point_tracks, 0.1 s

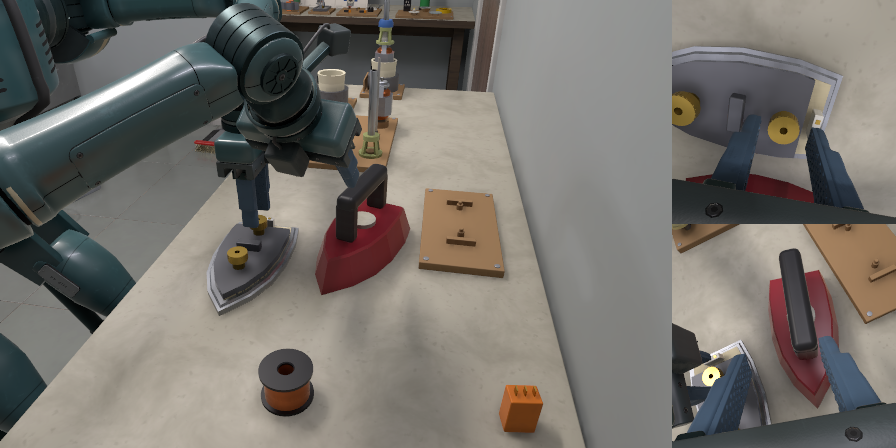R -13 -63 594, 25 35 90, 91 23 -34, 55. L -109 -20 698, 1 86 51, 20 -50 84, 38. Base. Camera 401, 0 -86 -51
0: (290.2, 113.4, 0.485)
1: (295.5, 163.2, 0.607)
2: (353.8, 175.6, 0.581)
10: (246.8, 125.1, 0.636)
11: (262.2, 198.9, 0.722)
12: (248.2, 219.1, 0.674)
base: (0.000, 0.000, 0.000)

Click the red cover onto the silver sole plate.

0: (311.4, 117.2, 0.507)
1: (315.9, 167.9, 0.627)
2: (372.0, 180.3, 0.598)
10: (247.0, 125.9, 0.636)
11: (253.8, 199.4, 0.723)
12: (257.3, 219.6, 0.675)
